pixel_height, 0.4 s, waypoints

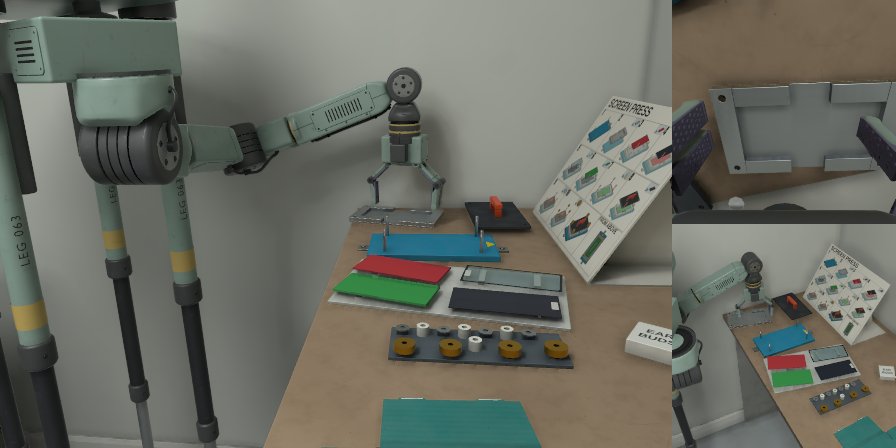R 134 302 1105, 0 100 0, -91 0 42, 120. Base. Camera 339, -1 29 96, 100 4 0

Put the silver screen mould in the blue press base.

R404204037500410500501 B500500500
